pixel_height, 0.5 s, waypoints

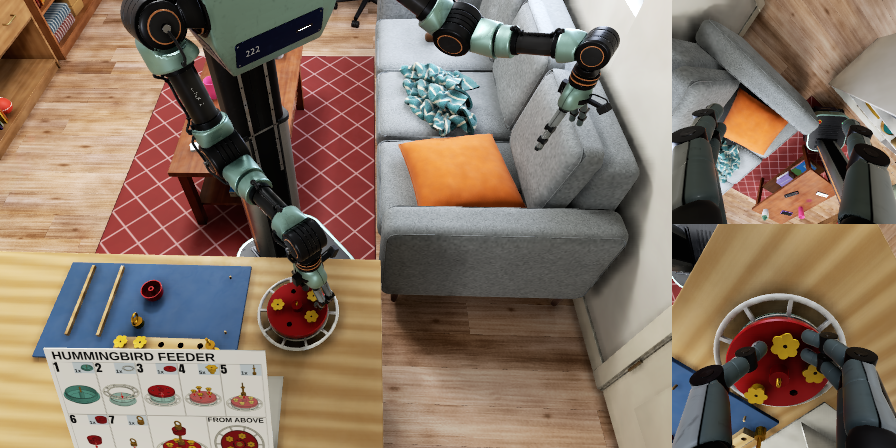R -84 1042 560, 0 100 0, 70 0 -71, 37, tips 0 -27 145, 12 27 147, -12 26 147. L 537 837 898, 0 100 0, -79 0 -61, 126, tips 0 75 145, 12 -74 147, -12 -74 147. Base. Camera 1111, -2 80 60, 100 3 0

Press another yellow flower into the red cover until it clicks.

R311290084500500500503t500499500i500502500m500502500 L558130274 B500500500
